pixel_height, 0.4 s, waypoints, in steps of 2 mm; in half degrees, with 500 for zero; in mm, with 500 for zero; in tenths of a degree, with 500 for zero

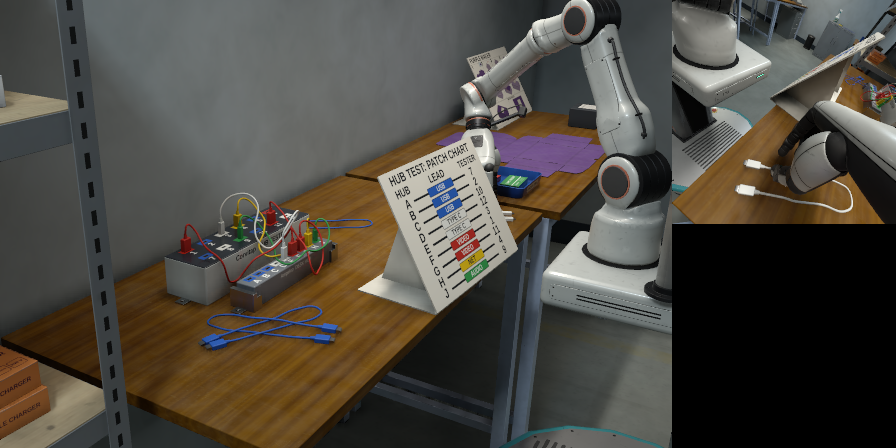R 408 632 1817, 21 98 -3, -34 5 -94, 6, tips 21 46 177, 22 86 178, 9 62 106, -14 57 94, -30 55 84. Base. Camera 1560, 0 36 93, 100 -1 0

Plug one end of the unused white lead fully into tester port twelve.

R504210455490505504499t500500500i500501500m500500501r500500500l500500500
